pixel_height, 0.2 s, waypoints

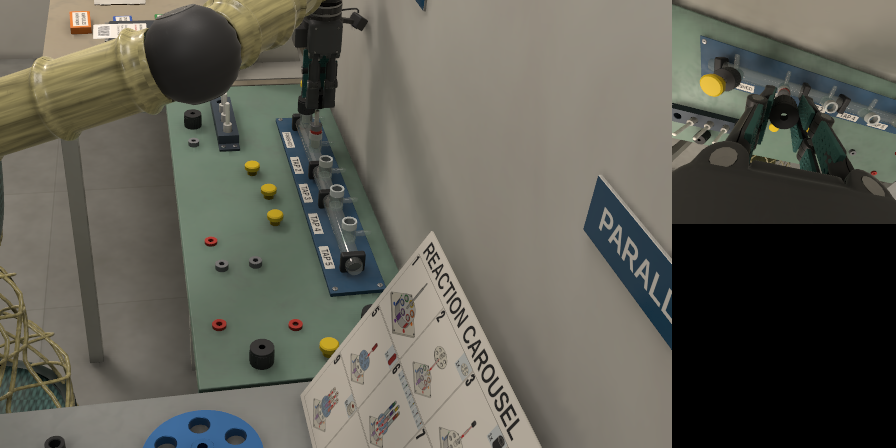R 15 723 1426, 0 100 0, 21 0 -98, 31. Camera 881, 4 58 82, 100 -7 0

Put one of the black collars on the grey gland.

R317093155500500500495
